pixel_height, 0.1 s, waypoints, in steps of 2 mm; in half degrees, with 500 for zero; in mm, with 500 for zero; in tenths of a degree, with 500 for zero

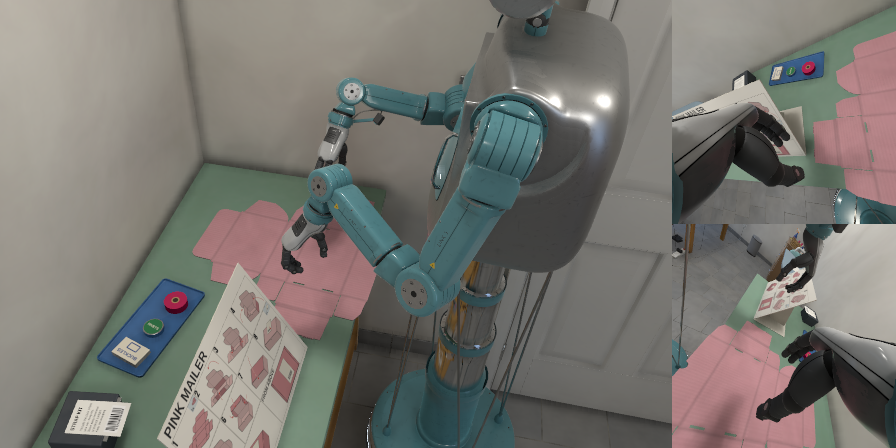R 3 1014 1256, 0 100 0, -53 0 -85, 80, tips 15 -1 125, 21 94 126, 4 94 125. L -44 1009 967, 29 95 11, 89 -31 33, 45, tips 15 -17 125, 21 -77 126, 4 -77 125. Base. Camera 2085, 1 68 73, 100 -1 0

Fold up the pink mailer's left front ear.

R331177536500500500501t500500500i500500500m500500500 L308252540500500500499t500500500i500500500m500500500 B500501500
